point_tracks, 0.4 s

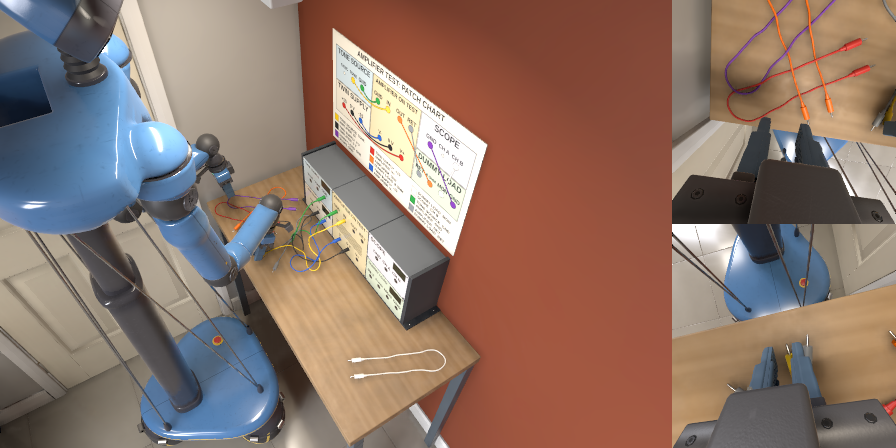R -280 108 1633, -31 75 58, -48 -65 59, 19. L -391 -121 1678, 12 61 78, 51 64 -58, 30. Base. Camera 1318, 0 -67 -74
0: (263.2, 228.1, 1.563)
1: (258.0, 257.3, 1.621)
2: (253.8, 249.7, 1.644)
10: (216.9, 166.5, 1.584)
11: (230.0, 194.0, 1.664)
12: (224.8, 185.7, 1.693)
base: (0.000, 0.000, 0.000)

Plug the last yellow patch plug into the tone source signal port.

0: (266.8, 225.9, 1.558)
1: (265.4, 254.3, 1.625)
2: (261.3, 246.7, 1.648)
10: (216.9, 166.5, 1.584)
11: (230.1, 194.0, 1.664)
12: (224.8, 185.7, 1.693)
